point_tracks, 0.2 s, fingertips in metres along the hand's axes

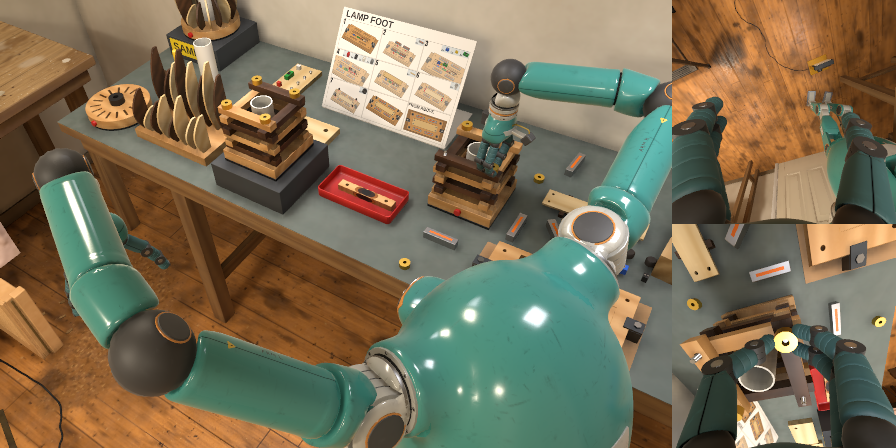R 362 -134 1382, 6 69 72, -71 54 -46, 16, tips 0 -17 145, 12 17 146, -12 16 146. L -351 94 975, 6 68 73, 84 -42 33, 126, tips 0 75 145, 12 -74 147, -12 -74 147. Base. Camera 1112, -5 -69 -73
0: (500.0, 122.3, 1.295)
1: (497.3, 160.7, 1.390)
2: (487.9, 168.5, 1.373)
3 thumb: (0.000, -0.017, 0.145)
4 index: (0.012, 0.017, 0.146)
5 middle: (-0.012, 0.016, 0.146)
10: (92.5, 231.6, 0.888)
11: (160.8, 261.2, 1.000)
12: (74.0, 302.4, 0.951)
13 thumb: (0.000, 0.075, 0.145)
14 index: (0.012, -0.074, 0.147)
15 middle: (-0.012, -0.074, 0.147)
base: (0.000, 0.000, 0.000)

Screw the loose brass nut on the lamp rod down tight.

0: (500.3, 122.3, 1.294)
1: (497.1, 163.7, 1.382)
2: (488.5, 165.8, 1.379)
3 thumb: (0.000, -0.005, 0.140)
4 index: (0.012, 0.008, 0.143)
5 middle: (-0.012, 0.007, 0.143)
10: (92.4, 231.9, 0.888)
11: (160.7, 261.5, 1.000)
12: (73.9, 302.7, 0.951)
